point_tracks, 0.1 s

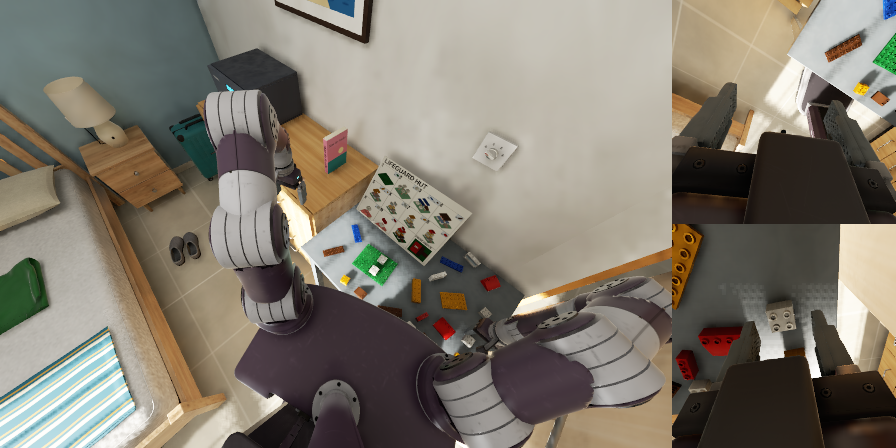R 496 402 786, -1 54 84, 68 62 -39, 56. L -160 -102 787, 0 53 85, 90 37 -23, 94. Base. Camera 937, 0 -53 -85
0: (497.5, 333.6, 0.684)
1: (466.5, 329.0, 0.800)
2: (486.4, 346.7, 0.771)
10: (282.6, 168.8, 0.685)
11: (303.4, 199.6, 0.774)
12: (275.7, 188.7, 0.800)
base: (0.000, 0.000, 0.000)

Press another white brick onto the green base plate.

0: (496.2, 333.8, 0.688)
1: (465.5, 329.2, 0.804)
2: (485.3, 346.9, 0.774)
10: (282.5, 168.8, 0.686)
11: (303.4, 199.6, 0.774)
12: (275.7, 188.7, 0.800)
base: (0.000, 0.000, 0.001)
